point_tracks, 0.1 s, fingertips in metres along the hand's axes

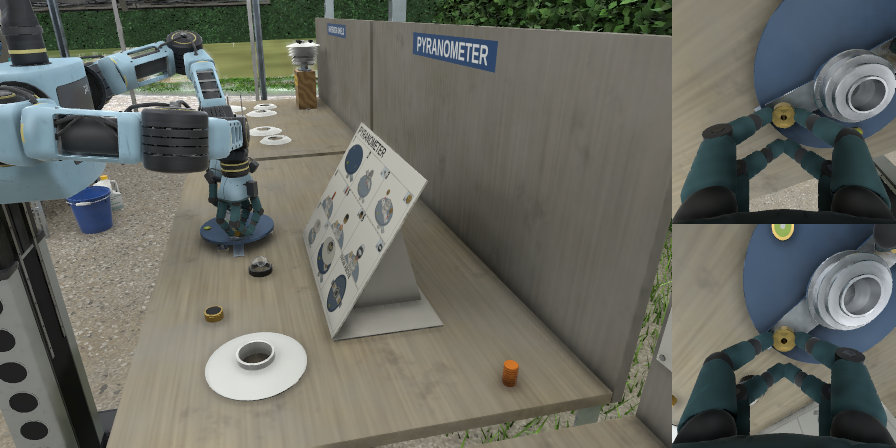R -212 14 1086, 2 91 41, 53 -36 77, 17, tips 19 -17 129, 19 17 130, -19 5 125, -19 -5 126. L -268 -41 1215, 4 91 41, -31 40 -86, 17, tips 19 16 129, 19 -17 130, -19 -5 126, -19 5 126. Base. Camera 498, -3 -91 -41
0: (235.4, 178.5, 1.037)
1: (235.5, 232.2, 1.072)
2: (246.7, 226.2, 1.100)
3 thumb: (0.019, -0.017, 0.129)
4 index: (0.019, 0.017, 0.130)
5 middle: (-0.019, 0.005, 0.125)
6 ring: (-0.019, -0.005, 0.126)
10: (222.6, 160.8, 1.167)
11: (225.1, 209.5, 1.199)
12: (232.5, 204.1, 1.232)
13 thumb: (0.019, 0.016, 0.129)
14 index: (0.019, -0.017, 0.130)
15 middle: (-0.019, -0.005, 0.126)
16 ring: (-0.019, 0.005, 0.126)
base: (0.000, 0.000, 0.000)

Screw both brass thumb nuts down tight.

0: (235.6, 179.7, 1.031)
1: (235.6, 231.3, 1.076)
2: (243.7, 228.1, 1.091)
3 thumb: (0.019, 0.018, 0.108)
4 index: (0.019, -0.032, 0.088)
5 middle: (-0.019, -0.030, 0.093)
6 ring: (-0.019, 0.030, 0.094)
10: (222.1, 160.3, 1.172)
11: (227.0, 207.9, 1.209)
12: (232.6, 204.8, 1.227)
13 thumb: (0.019, -0.016, 0.108)
14 index: (0.019, 0.030, 0.090)
15 middle: (-0.019, 0.031, 0.094)
16 ring: (-0.019, -0.031, 0.094)
